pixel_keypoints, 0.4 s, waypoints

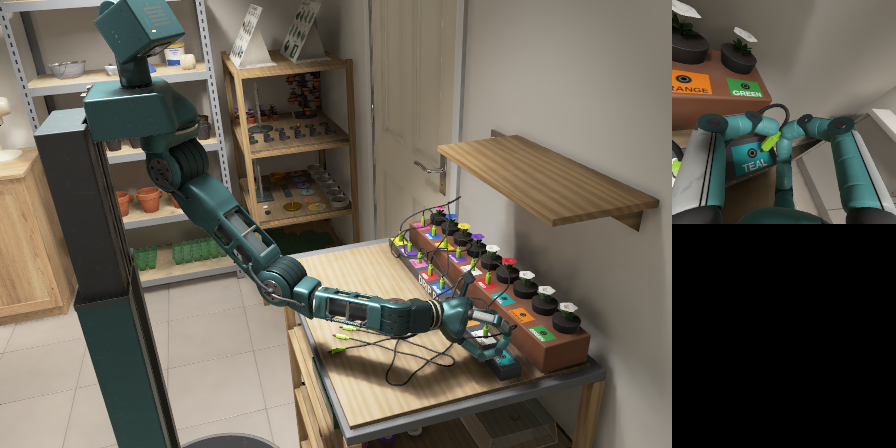R 357 234 1109, 92 32 -21, -34 40 -85, 4, tips 0 -15 136, 5 3 135, -9 5 135. Base. Camera 808, -5 -90 -43

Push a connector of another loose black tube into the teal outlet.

R616645512673670509672678513t500505497i495497496m505497497
